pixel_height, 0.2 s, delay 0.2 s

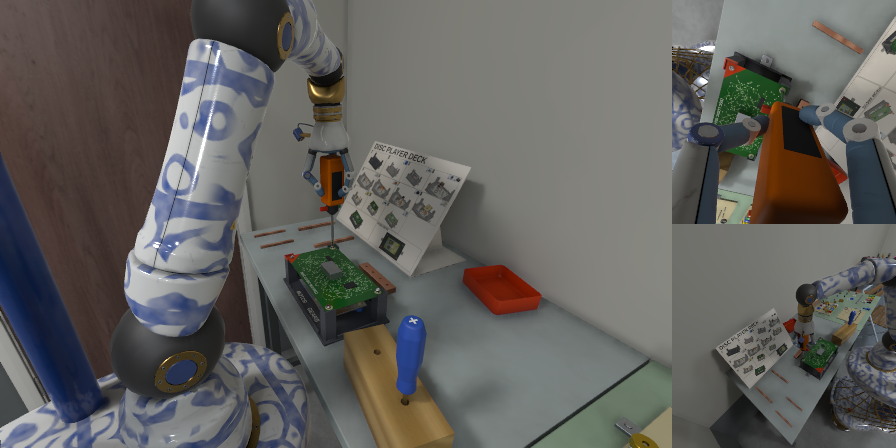R -10 219 690, 4 100 2, 93 -4 36, 38, tips 0 -24 145, 30 9 146, -21 15 145. Base. Camera 437, 0 40 92, 100 0 0

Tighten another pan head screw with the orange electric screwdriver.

R331190215499500500485t500527486i460483475m533479476
